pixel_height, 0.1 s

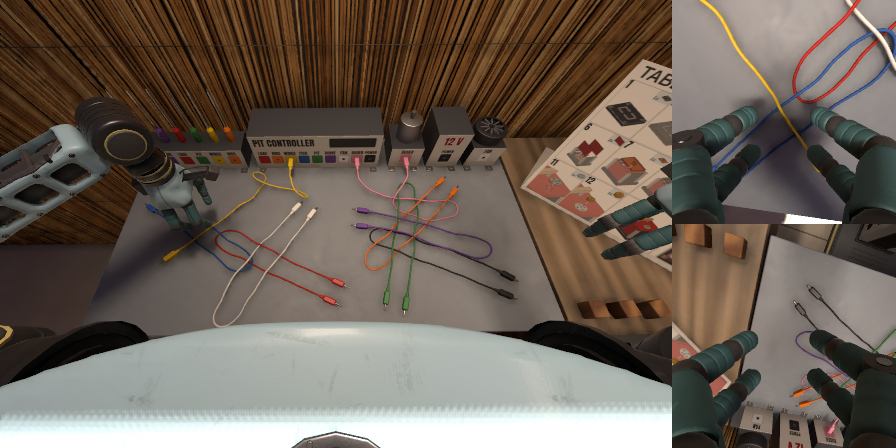R 416 328 146, -1 100 0, -95 -1 -30, 40, tips 18 -28 131, 19 28 131, -19 28 131, -19 -28 131. L -296 458 259, -1 100 0, 22 0 -98, 40, tips 18 28 131, 19 -28 131, -19 -28 131, -19 28 131. Base. Head 0 63. Camera 542, 0 89 45, 100 0 0

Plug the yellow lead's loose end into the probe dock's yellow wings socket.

R619235213500500500499t500500500i500500500m500500500r500499500 L177228070499457500501t500500500i500500500r500500500 B500500500
